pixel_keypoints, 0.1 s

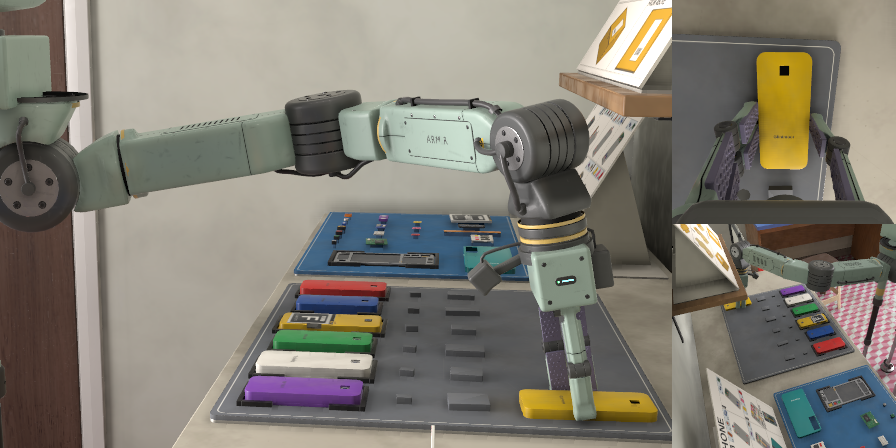R 234 160 983, 19 97 17, -7 19 -98, 53. Base. Camera 369, 1 -98 -19

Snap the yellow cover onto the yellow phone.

R720558499733718496745753502 B500500500
